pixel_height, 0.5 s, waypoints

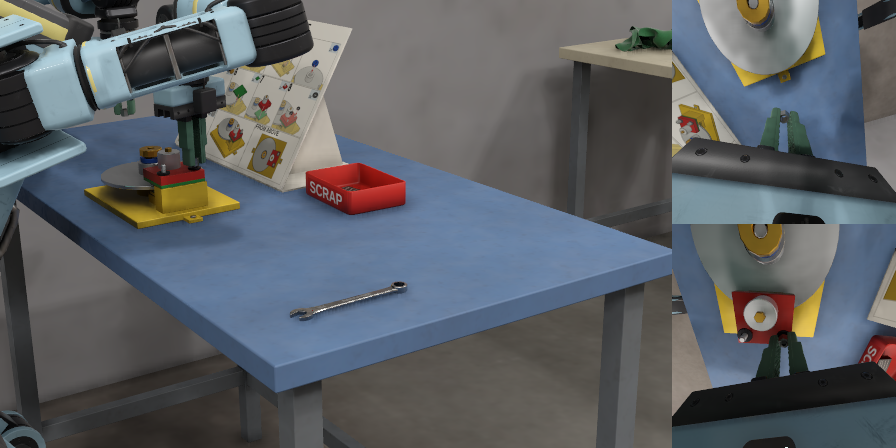R -236 441 1718, 1 100 1, 65 -1 76, 12. L -379 399 1913, 0 100 0, -100 0 2, 12. Base. Camera 533, -1 31 95, 100 2 0

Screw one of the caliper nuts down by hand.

R193156092500448500510 L123106134500500500488 B500500500
